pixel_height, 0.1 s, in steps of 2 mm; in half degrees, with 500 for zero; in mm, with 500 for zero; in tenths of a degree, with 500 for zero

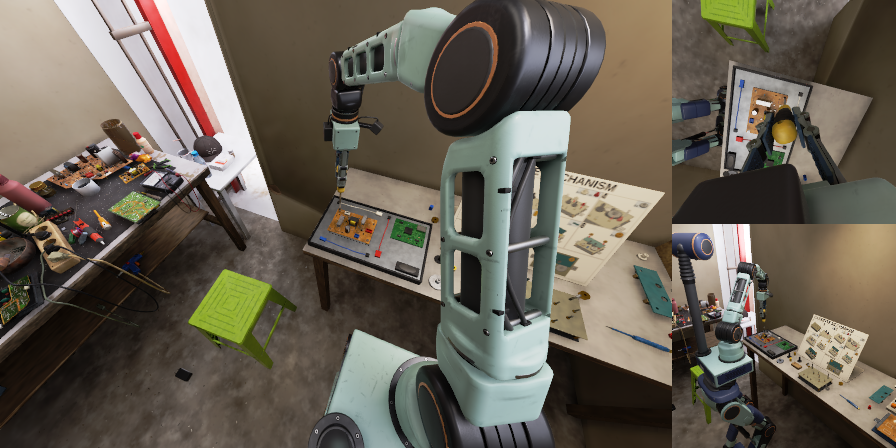R 14 460 528, -4 100 0, -12 -1 99, 31. Base. Camera 1463, 0 80 60, 100 0 0

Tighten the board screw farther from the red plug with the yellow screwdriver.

R339175501499556500492 B500500500
